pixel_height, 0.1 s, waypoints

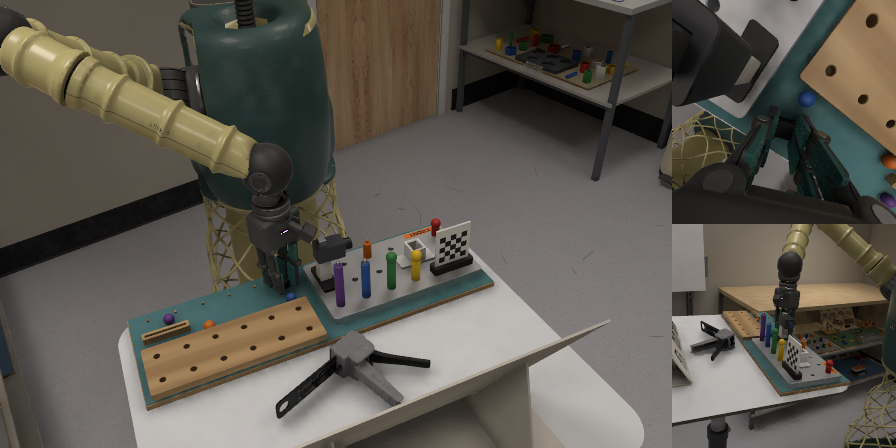R -146 748 875, -1 100 0, -73 -1 -69, 22. Camera 785, -3 59 81, 100 6 0

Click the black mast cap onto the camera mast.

R280275037500500500487
